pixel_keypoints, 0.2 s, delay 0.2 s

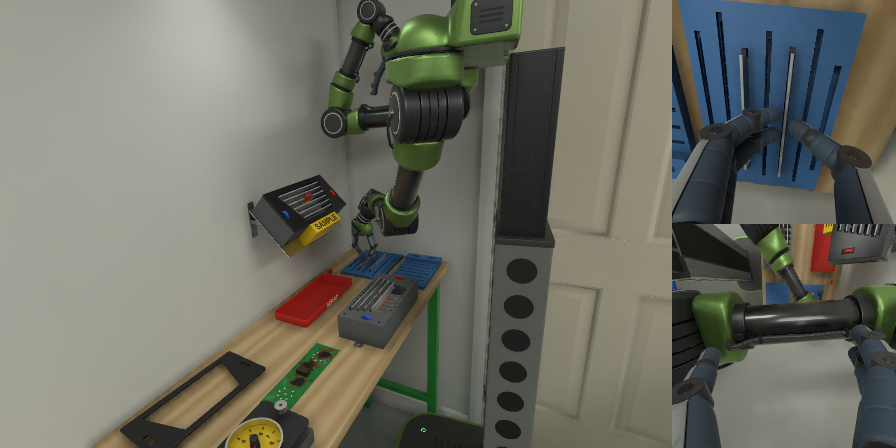R 190 -429 1146, 8 95 30, -92 -5 40, 126, tips 0 -75 146, 12 74 147, -12 74 147. L 119 123 1460, 13 95 27, -86 -3 52, 8, tips 0 13 145, 12 -12 146, -12 -12 147. Base. Camera 1471, -7 -95 -31

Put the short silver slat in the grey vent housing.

R558234500 L525508504526550502530551506t500496500i500505500m500505500 B500500500
